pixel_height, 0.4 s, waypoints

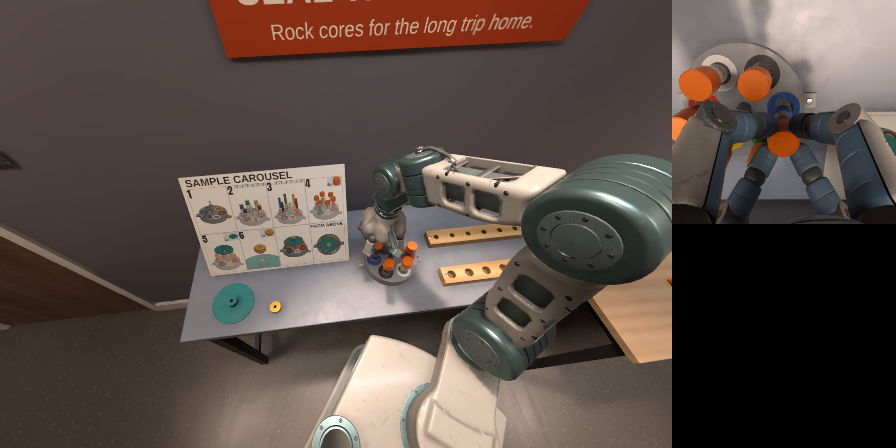R 115 601 346, 0 100 0, -79 0 62, 23, tips 0 -21 156, 19 0 157, 0 21 157, -22 0 157. Base. Head 31 55. Camera 714, 0 82 57, 100 0 0

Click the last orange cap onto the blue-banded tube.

R376248093500500500485t500514493i475500486m500476486r524500487
